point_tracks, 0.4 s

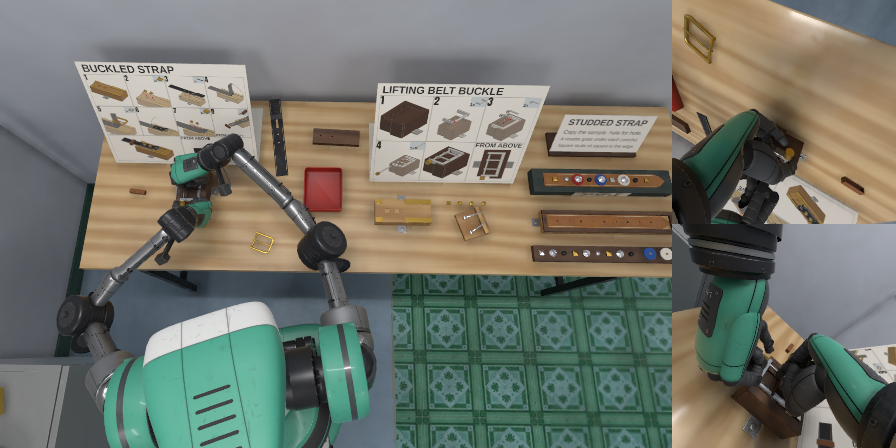R -407 -98 1155, -26 32 91, -95 11 -30, 0, tips 21 44 80, 17 50 125, 6 43 74, -10 40 66, -22 39 60. L -417 -50 1157, -60 -45 66, -65 -21 -73, 14, tips 15 -26 125, 15 -67 126, 6 -44 74, -10 -40 66, -22 -39 60. Base. Camera 1149, 1 -28 -96
0: (184.0, 168.1, 1.046)
1: (191.0, 187.0, 1.158)
2: (183.3, 187.6, 1.152)
3: (0.021, 0.044, 0.080)
4: (0.017, 0.050, 0.125)
5: (0.006, 0.043, 0.074)
6: (-0.010, 0.040, 0.066)
7: (-0.022, 0.039, 0.060)
10: (200.4, 224.8, 1.077)
11: (177.8, 203.5, 1.144)
12: (189.1, 206.5, 1.169)
13: (0.015, -0.026, 0.125)
14: (0.015, -0.067, 0.126)
15: (0.006, -0.044, 0.074)
16: (-0.010, -0.040, 0.066)
17: (-0.022, -0.039, 0.060)
base: (0.000, 0.000, 0.000)

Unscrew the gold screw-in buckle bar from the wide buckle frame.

0: (184.5, 168.0, 1.048)
1: (191.4, 186.9, 1.161)
2: (183.8, 187.5, 1.155)
4: (0.017, 0.054, 0.125)
5: (0.006, 0.043, 0.075)
6: (-0.009, 0.040, 0.066)
7: (-0.022, 0.038, 0.060)
10: (200.0, 224.3, 1.078)
11: (179.4, 203.5, 1.149)
12: (187.2, 205.7, 1.167)
13: (0.015, -0.034, 0.124)
14: (0.016, -0.059, 0.125)
15: (0.006, -0.044, 0.073)
16: (-0.010, -0.040, 0.065)
17: (-0.021, -0.039, 0.060)
